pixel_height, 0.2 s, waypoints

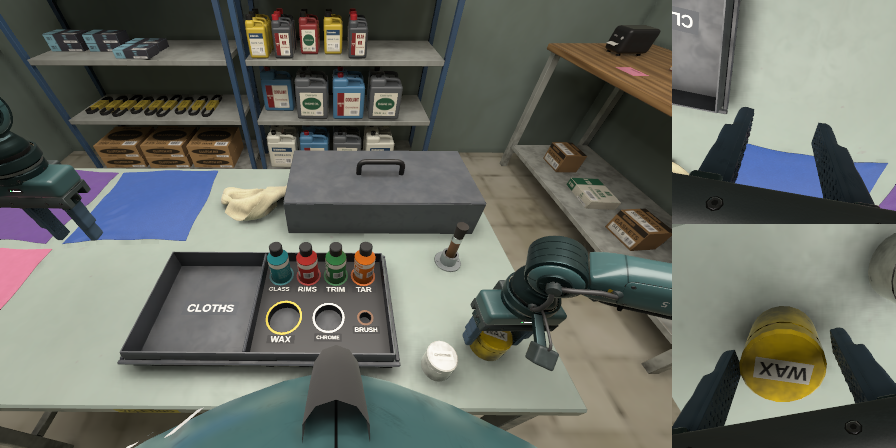R 276 502 218, 0 100 0, -100 0 1, 71. L -439 353 335, -1 100 0, -100 -1 2, 48. Base. Head 0 45. Camera 539, 0 71 71, 100 0 0

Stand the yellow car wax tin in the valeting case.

R491336037500500500498 L076230187 B500500500 E500499
